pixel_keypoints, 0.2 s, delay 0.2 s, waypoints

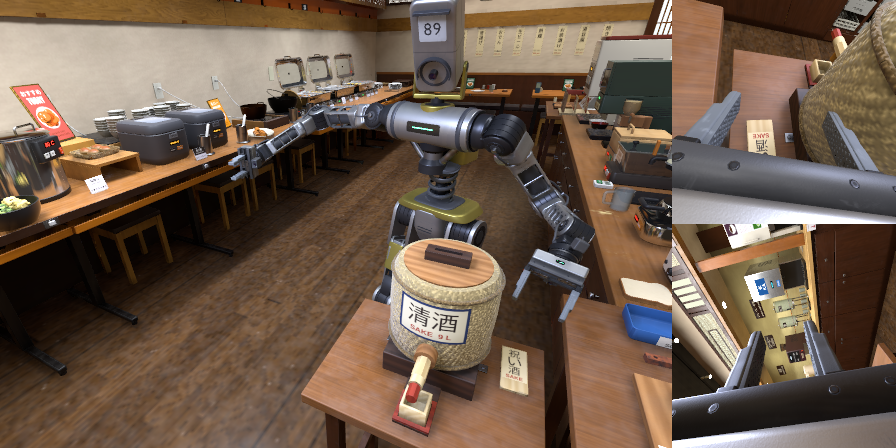R -347 -182 1206, -29 44 -85, 3 89 45, 42. L 456 182 796, -57 77 -27, -76 -38 53, 88. Base. Camera 1446, -3 -89 -45

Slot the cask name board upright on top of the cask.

R415404500396406500399432500 L709570550670622540720650551 B500500500
